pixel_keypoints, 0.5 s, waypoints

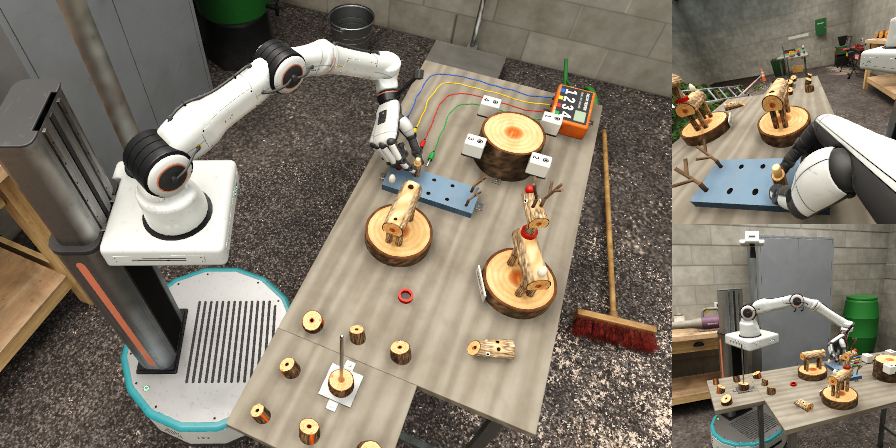R 231 -175 1529, 59 73 33, -55 67 -50, 6, tips 21 47 177, 22 87 178, 9 62 103, -14 57 91, -30 56 83. Base. Camera 2026, 0 -60 -80

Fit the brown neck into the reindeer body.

R556345478581394477578399480t502517495i503483495m500500492r500501492l501502493 B500499500
